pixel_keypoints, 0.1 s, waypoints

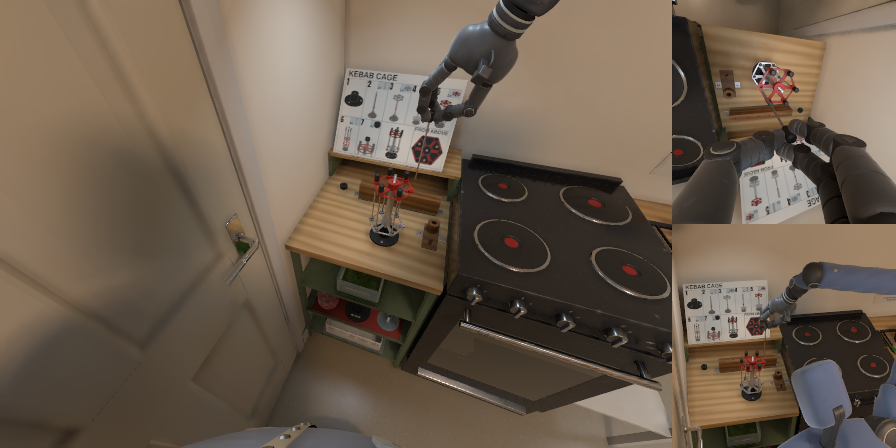R 220 -244 563, -24 37 90, -89 -46 -5, 0, tips 0 -9 175, 15 15 178, -15 0 173. Base. Camera 655, 0 -70 -71

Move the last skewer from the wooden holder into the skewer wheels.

R635266515600343511593338511t500527485i500469484m500488492 B500500500
